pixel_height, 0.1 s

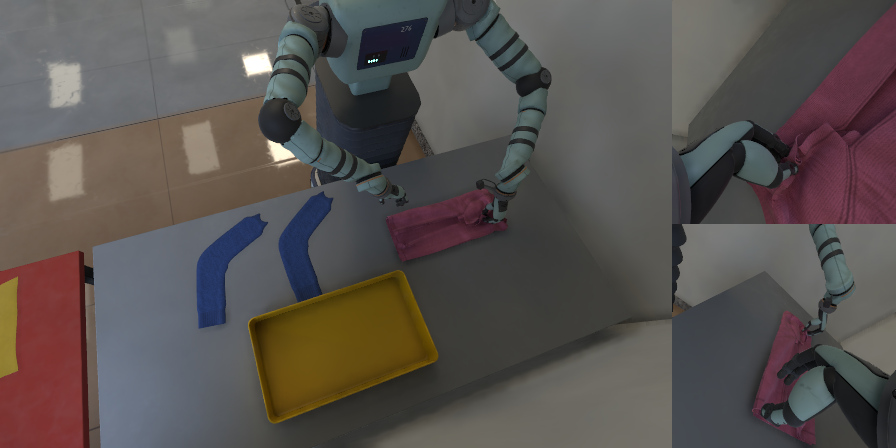R 215 895 458, 0 100 0, 100 0 5, 37, tips 13 15 104, 18 64 105, 3 65 105. L 561 968 449, -8 96 25, -30 -26 92, 0, tips 15 -36 103, 19 -48 105, 4 -43 103. Base. Camera 998, 4 92 39, 100 -4 0

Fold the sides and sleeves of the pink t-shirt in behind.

R389201103500500500501t500500500i500500500m500499500 L482213026496500499501t502474486i497521490m500506497 B500500500
